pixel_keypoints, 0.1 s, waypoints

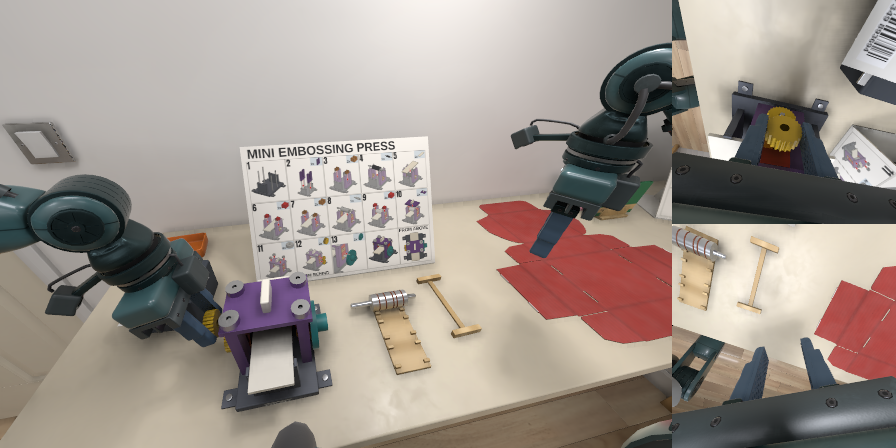R 314 25 371, 0 81 58, 70 -41 58, 39. L -187 146 364, 26 76 60, -20 -57 80, 37. Base. Head -8 35. Camera 1306, 0 -82 -57

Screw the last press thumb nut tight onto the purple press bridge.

R754409499 L323567502379636463377654545 B500500500 E500498
